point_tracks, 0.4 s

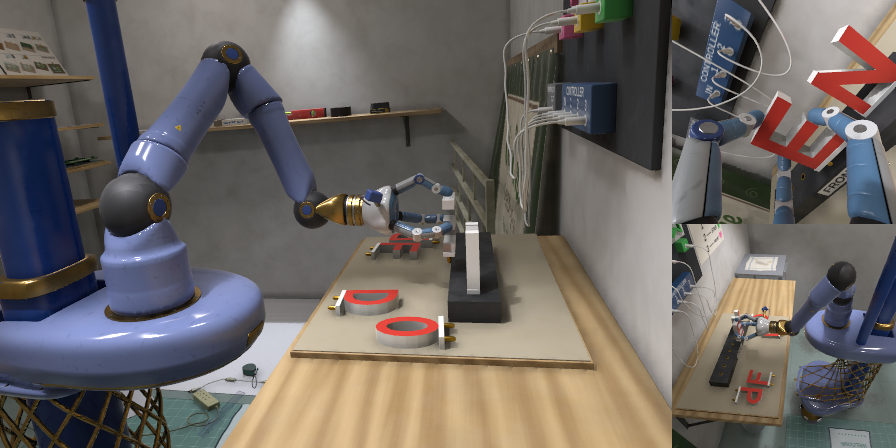R 197 -23 947, 97 2 -26, 5 96 26, 60, tips 0 -33 146, 33 20 147, -36 21 147. Base. Camera 379, -9 -97 -24
0: (378.4, 209.4, 0.978)
1: (443.8, 188.4, 0.936)
2: (443.8, 231.2, 0.957)
3: (0.000, -0.033, 0.146)
4: (0.033, 0.020, 0.147)
5: (-0.036, 0.021, 0.147)
base: (0.000, 0.000, 0.000)

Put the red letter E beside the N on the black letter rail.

0: (386.0, 213.1, 0.975)
1: (451.6, 194.4, 0.936)
2: (452.3, 229.6, 0.952)
3: (0.000, -0.025, 0.144)
4: (0.020, 0.012, 0.144)
5: (-0.024, 0.015, 0.144)
